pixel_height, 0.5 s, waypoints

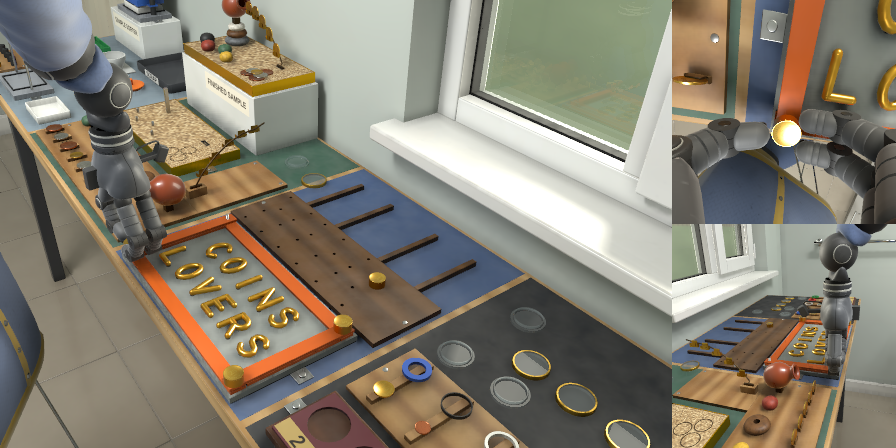R -315 604 847, 0 100 -1, 67 0 -75, 24, tips 0 -24 159, 15 22 160, -15 22 160. Base. Camera 623, 1 55 84, 100 -2 0

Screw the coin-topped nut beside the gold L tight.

R130245019501391501500t500500500i500500500m500499500
